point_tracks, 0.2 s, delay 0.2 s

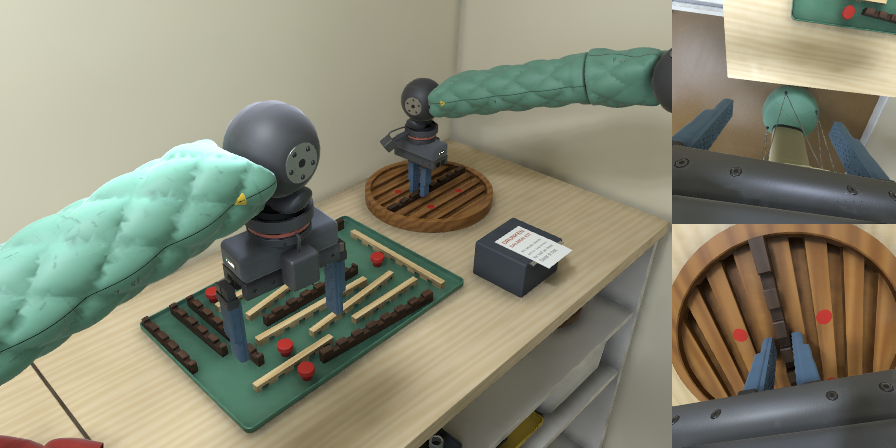R 185 -79 1457, 4 84 54, -68 -37 63, 19. L -51 108 709, 4 84 54, 81 -34 48, 110. Camera 769, -4 -84 -54
0: (420.0, 137.9, 1.393)
1: (425.1, 190.3, 1.445)
2: (411.5, 184.3, 1.470)
10: (278.6, 229.7, 0.644)
11: (336.6, 298.8, 0.740)
12: (235.0, 349.0, 0.677)

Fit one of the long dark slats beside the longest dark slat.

0: (398.4, 130.7, 1.348)
1: (405.1, 185.4, 1.398)
2: (390.1, 178.7, 1.426)
10: (279.1, 229.8, 0.643)
11: (337.0, 298.8, 0.739)
12: (235.4, 349.1, 0.677)
